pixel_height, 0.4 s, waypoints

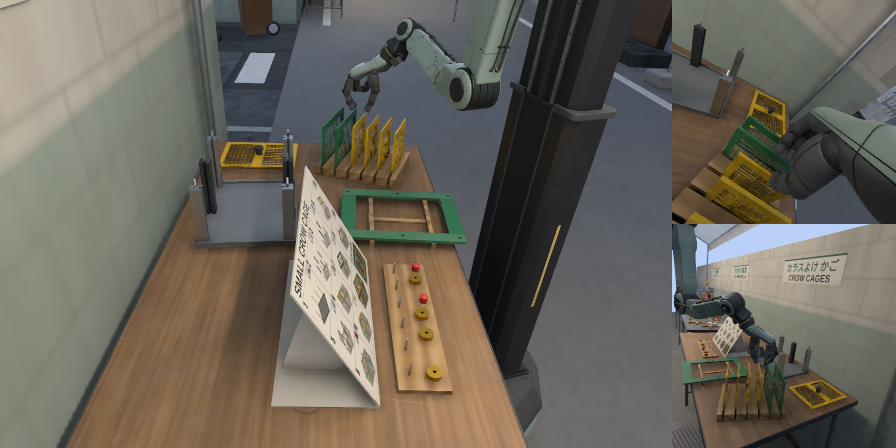R 91 521 1484, -4 100 2, -95 -5 32, 28, tips 19 33 149, 31 80 150, 8 80 150, -13 48 80. Base. Camera 737, 1 55 84, 100 -3 0

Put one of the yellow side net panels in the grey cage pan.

R359115179500500500486t500507500i500492500m500491500r500500500 B500500500
